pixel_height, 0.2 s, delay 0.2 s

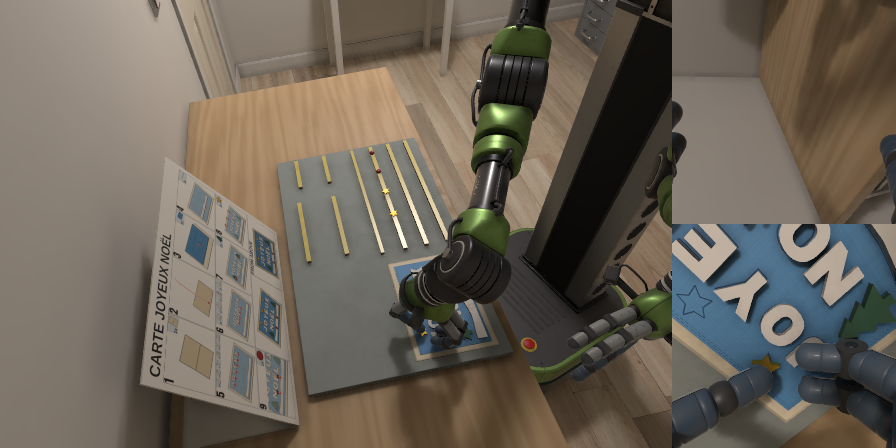R 95 756 377, 9 100 -5, 89 -10 -46, 14, tips 0 -15 128, 12 15 131, -12 15 131. L 285 633 265, -85 34 -40, 31 94 15, 126, tips 0 75 145, 12 -74 147, -12 -74 147. Base. Camera 776, -7 76 65, 100 9 0

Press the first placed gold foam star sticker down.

R428328032500500500502t500497503i500501500m500500500 L583361143t500500500 B500500500
